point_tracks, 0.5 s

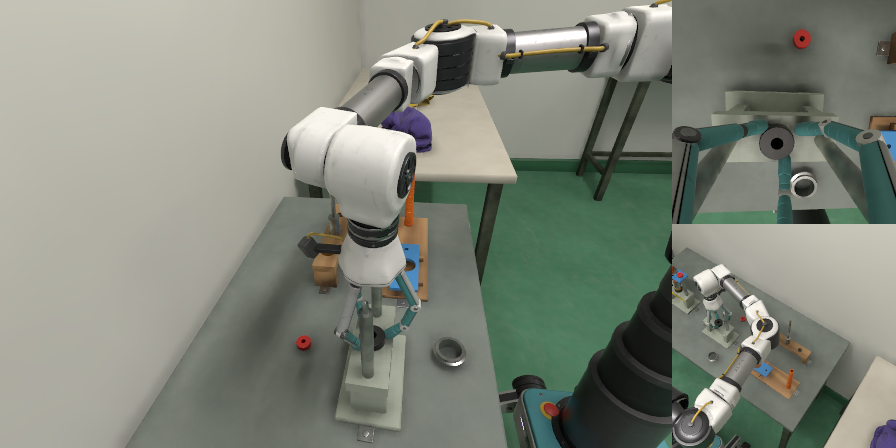R 52 166 547, 4 77 64, 63 -51 58, 37, tips 0 -27 200, 17 10 199, -23 14 200. Base. Camera 560, -7 -82 -57
0: (370.1, 277.9, 0.470)
1: (357.8, 342.7, 0.530)
2: (378.9, 317.5, 0.563)
3: (0.000, -0.027, 0.200)
4: (0.017, 0.010, 0.199)
5: (-0.023, 0.014, 0.200)
base: (0.000, 0.000, 0.000)

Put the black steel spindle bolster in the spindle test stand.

0: (369.9, 277.8, 0.471)
1: (356.0, 344.5, 0.528)
2: (380.2, 315.7, 0.566)
3: (0.000, -0.032, 0.200)
4: (0.021, 0.012, 0.199)
5: (-0.027, 0.017, 0.200)
